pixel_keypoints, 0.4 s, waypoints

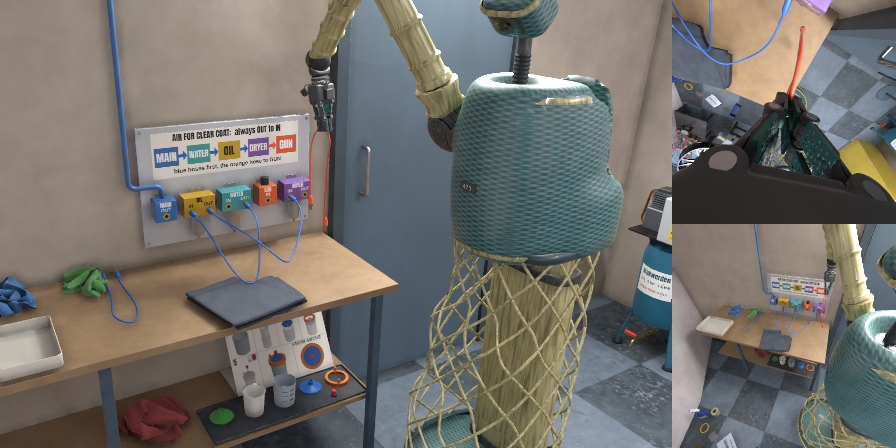R -40 -344 2193, 9 97 23, 77 -22 61, 5. Base. Camera 1774, 3 -93 -36

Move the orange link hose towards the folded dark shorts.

R484338506486389508488388505 B500500500
